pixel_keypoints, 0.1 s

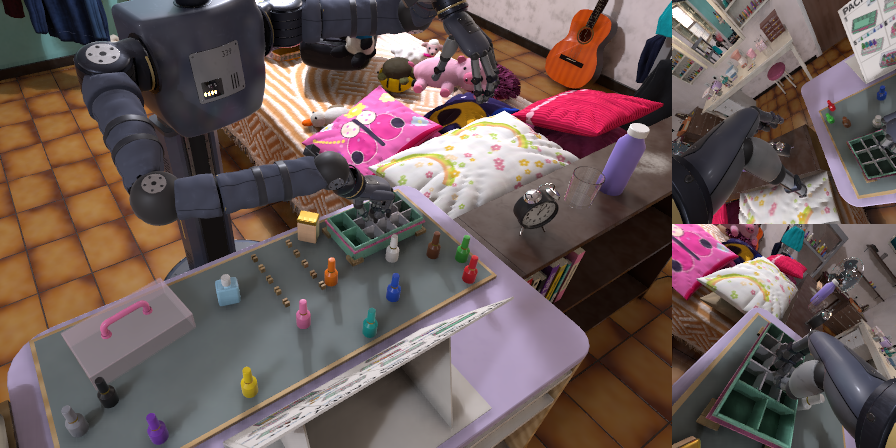R 79 -24 1136, 6 68 73, 82 -45 35, 9, tips 14 35 124, 24 59 125, 6 59 125, -10 42 58, -22 41 52. L 251 -283 1033, -3 73 68, -67 -52 53, 96, tips 15 12 123, 21 -106 124, 4 -106 125, -13 -107 122, -28 -104 102. Base. Camera 831, 3 -73 -68

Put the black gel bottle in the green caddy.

R526412470521480471534470473t500501500i500500500m500500500r500498503l501499503 L633206500 B500500500
